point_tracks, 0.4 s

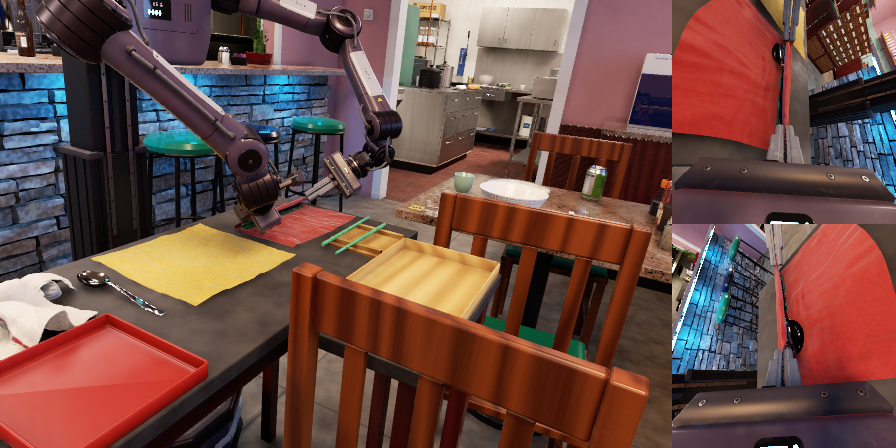R -171 -20 1057, -15 21 97, 55 83 -10, 2. L -64 -73 1230, -83 54 -13, -55 -83 10, 2. Base. Camera 379, 8 -94 -33
0: (255.8, 199.7, 0.941)
1: (253.7, 209.6, 1.059)
2: (259.0, 218.0, 1.056)
10: (349.2, 169.4, 1.246)
11: (307.4, 190.5, 1.231)
12: (312.1, 197.7, 1.229)
base: (0.000, 0.000, 0.000)

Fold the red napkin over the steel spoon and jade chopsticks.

0: (255.4, 199.5, 0.942)
1: (251.8, 207.1, 1.059)
2: (260.1, 220.1, 1.056)
10: (349.0, 169.4, 1.246)
11: (305.9, 188.6, 1.232)
12: (313.1, 199.6, 1.229)
